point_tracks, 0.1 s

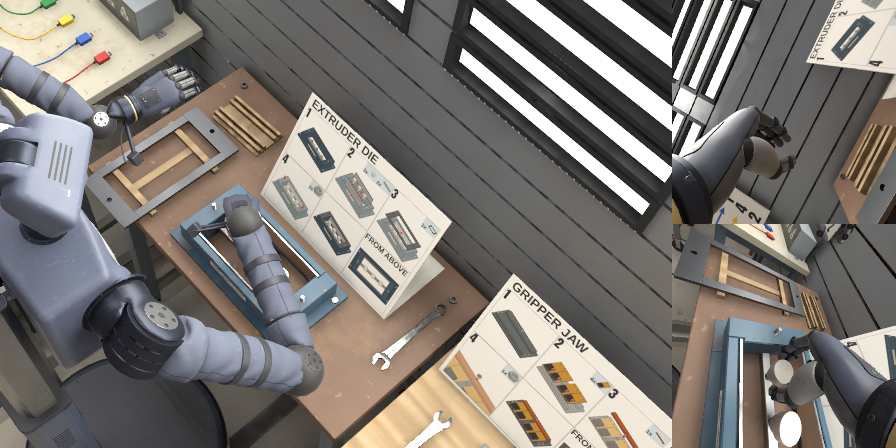R -221 12 1999, -5 50 86, -19 -85 49, 42, tips 16 18 125, 23 75 126, 6 75 126, -10 40 60, -21 39 54. L -324 -294 2014, 43 -29 85, -78 36 51, 20, tips 15 -29 124, 21 -64 125, 4 -64 125, -12 -65 121, -28 -66 109. Base. Camera 2677, 6 -49 -87
0: (231.7, 199.8, 1.896)
1: (236.3, 240.7, 1.984)
2: (232.6, 216.4, 2.014)
3: (0.016, 0.018, 0.125)
4: (0.023, 0.075, 0.126)
5: (0.006, 0.075, 0.126)
6: (-0.010, 0.040, 0.060)
7: (-0.021, 0.039, 0.054)
10: (156.4, 100.1, 1.911)
11: (182.5, 94.4, 2.024)
12: (195.1, 86.5, 2.004)
13: (0.015, -0.029, 0.124)
14: (0.021, -0.064, 0.125)
15: (0.004, -0.064, 0.125)
16: (-0.012, -0.065, 0.121)
17: (-0.028, -0.066, 0.109)
base: (0.000, 0.000, 0.000)

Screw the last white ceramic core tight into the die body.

0: (232.3, 199.8, 1.894)
1: (242.2, 238.0, 1.987)
2: (227.1, 217.5, 2.010)
3: (0.015, 0.018, 0.125)
4: (0.023, 0.076, 0.126)
6: (-0.010, 0.040, 0.065)
7: (-0.021, 0.039, 0.058)
10: (156.4, 100.0, 1.911)
11: (182.5, 94.4, 2.024)
12: (195.0, 86.5, 2.004)
